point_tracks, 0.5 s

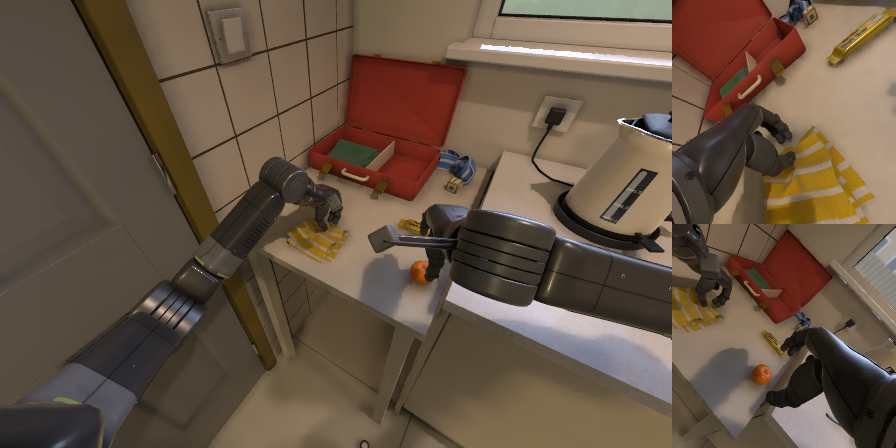R 159 47 466, 6 55 83, 17 -83 54, 70, tips 15 5 125, 23 89 126, 6 89 125, -10 40 66, -21 39 60. L -18 -4 709, 5 70 71, -56 61 -57, 20, tips 15 -29 124, 23 -64 126, 6 -64 126, -10 -41 65, -21 -39 60. Base. Head 13 38. Camera 1337, -2 -73 -68
0: (449.0, 208.6, 0.366)
1: (429.2, 275.2, 0.442)
2: (428.3, 228.5, 0.490)
3: (0.015, 0.005, 0.125)
4: (0.023, 0.089, 0.126)
5: (0.006, 0.089, 0.125)
6: (-0.010, 0.040, 0.066)
7: (-0.021, 0.039, 0.060)
10: (324.6, 184.2, 0.624)
11: (323.4, 226.3, 0.697)
12: (332.3, 217.0, 0.720)
13: (0.015, -0.029, 0.124)
14: (0.023, -0.064, 0.126)
15: (0.006, -0.064, 0.126)
16: (-0.010, -0.041, 0.065)
17: (-0.021, -0.039, 0.060)
base: (0.000, 0.000, 0.000)
head: (0.229, 0.663)

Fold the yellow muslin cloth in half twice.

0: (448.9, 208.5, 0.366)
1: (429.1, 275.3, 0.442)
2: (428.3, 228.4, 0.490)
5: (0.006, 0.090, 0.125)
10: (325.9, 183.5, 0.628)
11: (322.3, 228.0, 0.696)
12: (335.5, 214.1, 0.729)
13: (0.015, -0.016, 0.124)
14: (0.023, -0.070, 0.126)
15: (0.006, -0.071, 0.126)
16: (-0.010, -0.041, 0.066)
17: (-0.021, -0.039, 0.059)
head: (0.228, 0.666)
